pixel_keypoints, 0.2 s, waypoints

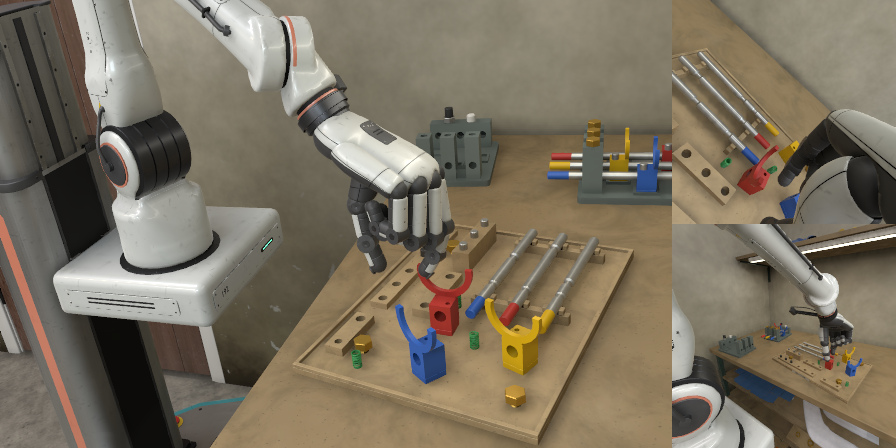R 82 45 890, 8 94 32, 90 8 -43, 24, tips 22 34 177, 22 98 178, 9 62 106, -14 57 94, -30 56 84. Base. Camera 541, -13 -90 -42

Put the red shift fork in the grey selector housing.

R568411490555547496592553493t500500500i500500500m500500500r500500500l500500500
